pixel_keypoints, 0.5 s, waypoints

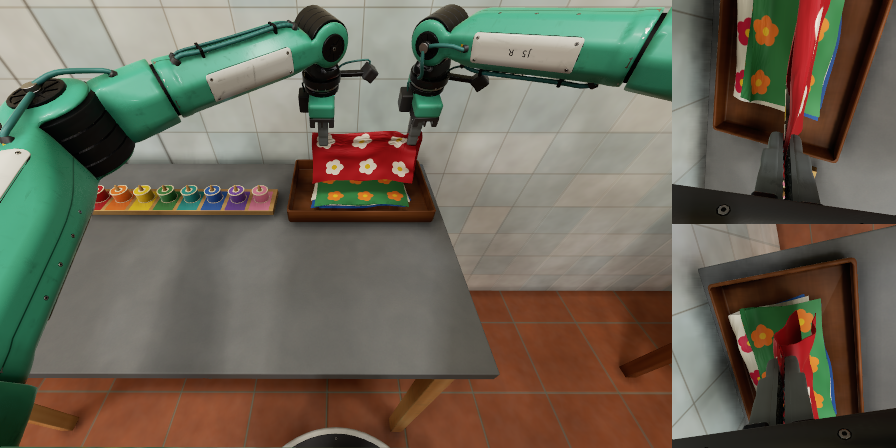R 171 -195 635, 1 53 85, 0 85 -53, 3. L -28 -193 635, -1 53 85, 1 85 -53, 3. Base. Head 0 46. Camera 516, 0 -69 -72

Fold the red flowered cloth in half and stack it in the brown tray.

R590305473577383462578390465 L484307476486391467486384465 B500500500
